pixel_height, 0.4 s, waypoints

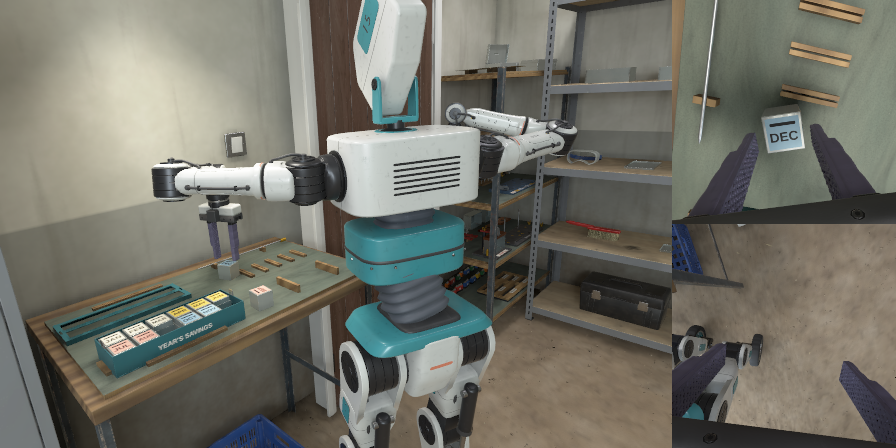R 361 347 1387, 0 100 0, 93 0 37, 128. L -372 480 1295, 1 100 0, 91 -1 -40, 59. Base. Camera 566, -2 29 96, 100 6 0

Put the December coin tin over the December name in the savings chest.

R452194219 L227262060501500500500 B500500500
